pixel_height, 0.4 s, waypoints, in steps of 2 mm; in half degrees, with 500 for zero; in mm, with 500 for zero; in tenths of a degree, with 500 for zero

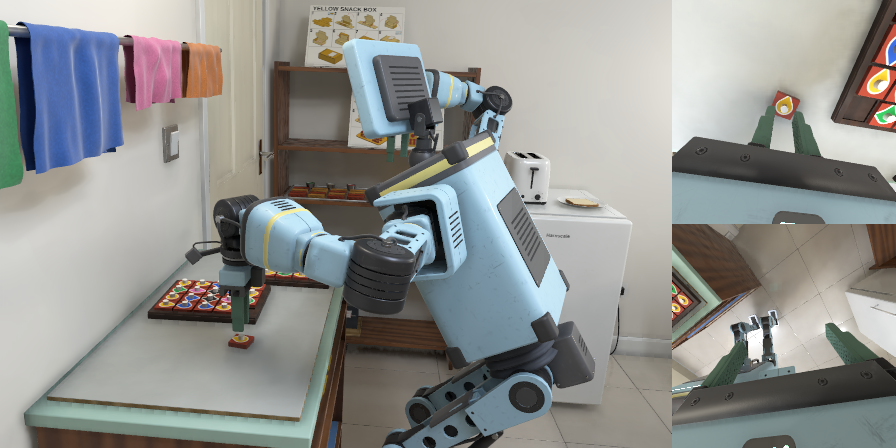R 194 259 1730, 0 100 0, 43 0 90, 110. L -167 475 1001, 0 100 0, 10 0 99, 26. Base. Camera 1392, 1 27 96, 100 -3 0

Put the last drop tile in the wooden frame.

R396155566 L240329448500500500498 B500500500
